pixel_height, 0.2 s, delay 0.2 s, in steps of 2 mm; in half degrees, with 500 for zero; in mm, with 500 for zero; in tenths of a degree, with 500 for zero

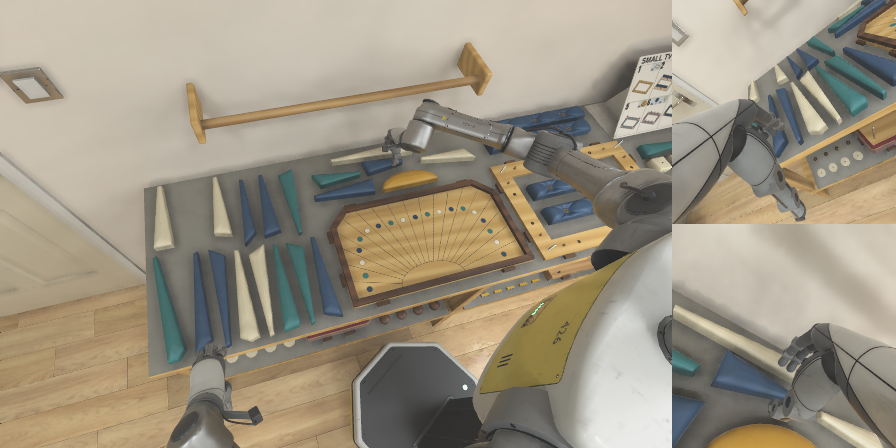R 233 945 795, 0 100 0, -13 0 99, 50, tips 13 17 134, 25 84 135, 6 84 135, -11 85 131. L -211 865 73, 0 100 0, 35 0 -94, 104, tips 9 10 133, 25 -112 135, 6 -113 135, -11 -113 131. Base. Camera 1839, 4 88 48, 100 -4 0

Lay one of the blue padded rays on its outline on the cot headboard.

R381158438500500501497t500501500i500499500m500497500r500497500 L224378487t500500500m500500500 B500500500
